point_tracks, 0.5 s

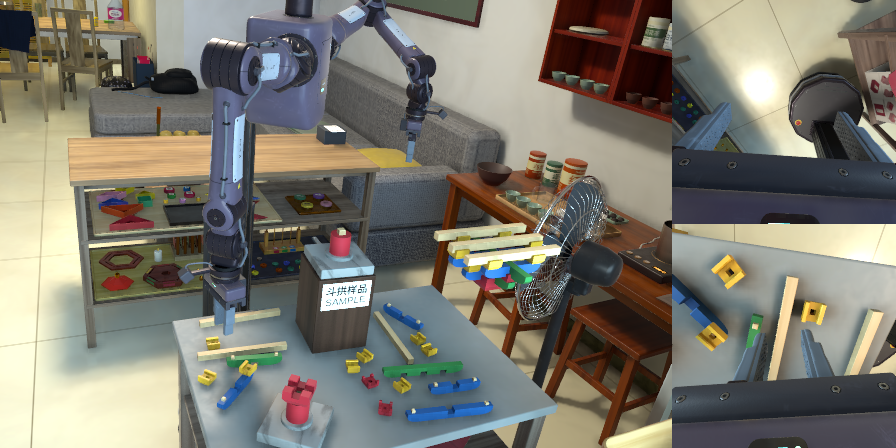R -251 224 1313, -10 91 41, -58 -38 72, 35. L 246 -236 1963, -10 91 41, -14 39 -91, 110. Base. Camera 854, 10 -91 -41
0: (223.9, 276.3, 1.264)
1: (228.3, 329.4, 1.293)
2: (217.3, 316.9, 1.333)
10: (414.2, 117.2, 1.914)
11: (408.0, 158.1, 1.904)
12: (409.0, 147.0, 2.022)
base: (0.000, 0.000, 0.000)

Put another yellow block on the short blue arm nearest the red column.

0: (213.4, 278.5, 1.302)
1: (215.0, 330.6, 1.328)
2: (210.2, 317.3, 1.374)
10: (414.2, 117.3, 1.915)
11: (408.0, 158.1, 1.904)
12: (408.9, 147.1, 2.023)
